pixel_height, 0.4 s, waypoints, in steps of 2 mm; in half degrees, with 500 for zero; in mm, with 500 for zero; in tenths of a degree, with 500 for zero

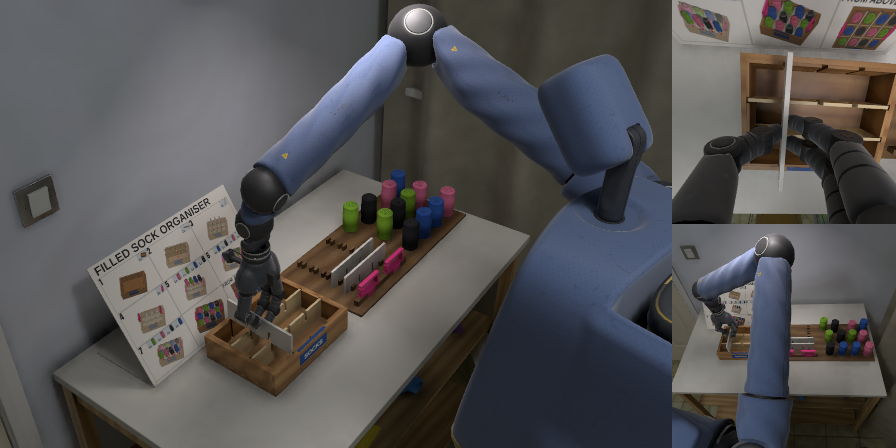R -169 1053 1188, -3 100 6, 59 -3 81, 1, tips 0 -12 176, 15 12 178, -15 11 178. Base. Camera 1960, 0 56 83, 100 0 0

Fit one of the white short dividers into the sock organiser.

R260321448500500500499t500513494i500490496m500490496 B500500500
